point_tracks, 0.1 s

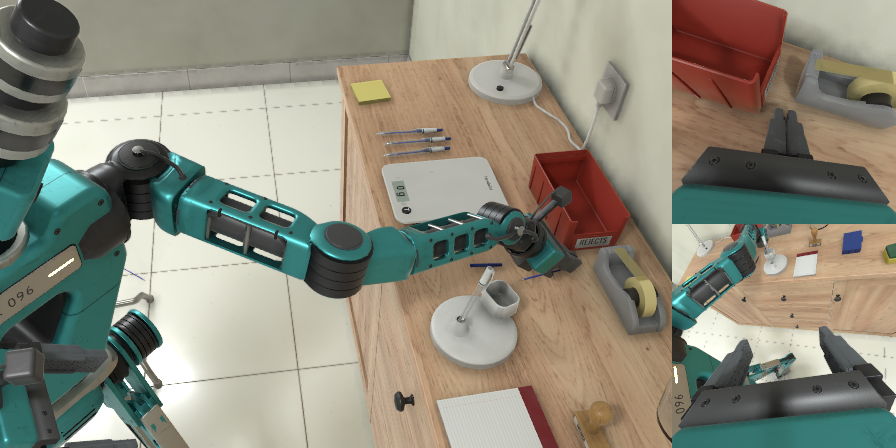R -232 181 696, 61 17 77, 45 73 -51, 94. L 407 65 1211, 73 31 61, 29 67 -68, 5. Camera 910, 1 -71 -70
0: (-16.3, 407.8, 0.603)
1: (88.3, 356.4, 0.725)
2: (119.9, 454.9, 0.666)
10: (530.1, 239.8, 1.138)
11: (572.1, 265.4, 1.202)
12: (564.6, 255.1, 1.220)

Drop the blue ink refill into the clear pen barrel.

0: (-15.9, 408.0, 0.603)
1: (88.7, 356.6, 0.725)
2: (120.3, 455.1, 0.666)
10: (530.7, 241.1, 1.137)
11: (571.8, 265.5, 1.204)
12: (565.9, 257.3, 1.217)
